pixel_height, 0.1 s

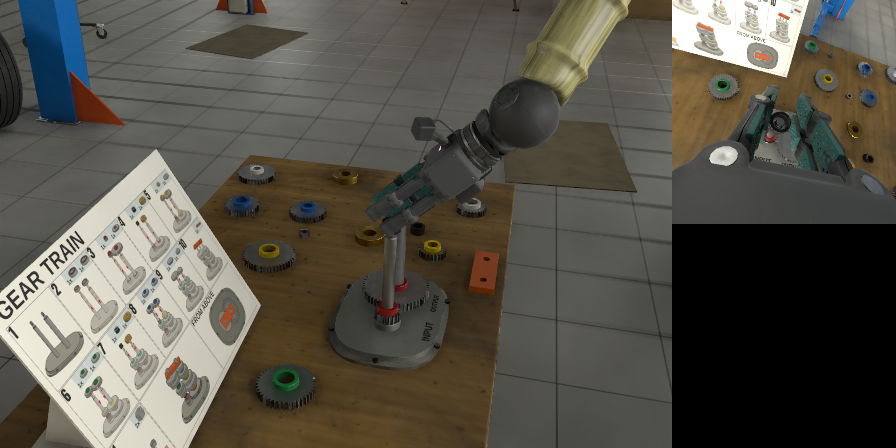R 78 477 910, -70 69 17, 25 1 97, 27. Base. Camera 688, 0 48 88, 100 -1 0

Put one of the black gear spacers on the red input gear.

R388220195500500500488 B500500500
